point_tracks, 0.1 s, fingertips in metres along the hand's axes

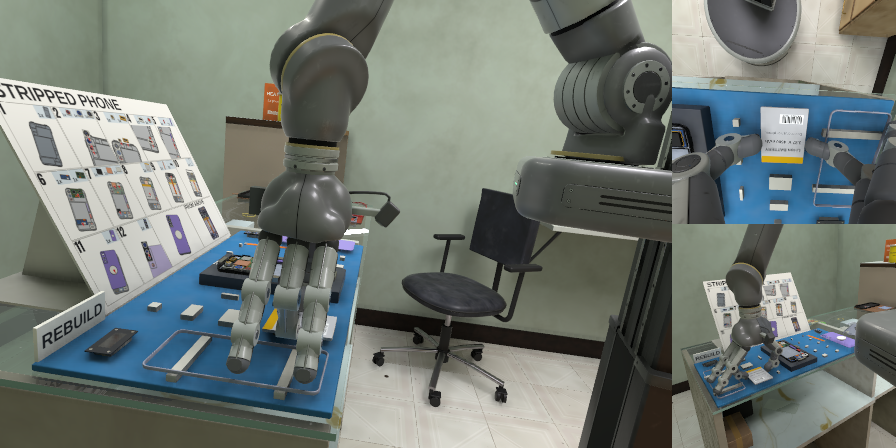R -45 112 497, -10 97 20, -10 19 -98, 52, tips 0 -39 161, 30 125 157, 0 37 163, -30 125 157. Base. Camera 240, 10 -97 -21
0: (305.1, 219.0, 0.473)
1: (302.1, 306.1, 0.532)
2: (290.3, 331.5, 0.462)
3 thumb: (0.000, -0.039, 0.161)
4 index: (0.030, 0.125, 0.157)
5 middle: (0.000, 0.037, 0.163)
6 ring: (-0.030, 0.125, 0.157)
base: (0.000, 0.000, 0.000)

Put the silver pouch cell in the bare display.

0: (305.0, 218.9, 0.473)
1: (301.6, 306.7, 0.530)
2: (290.6, 330.3, 0.465)
3 thumb: (0.000, -0.034, 0.158)
4 index: (0.030, 0.124, 0.157)
5 middle: (0.000, 0.033, 0.160)
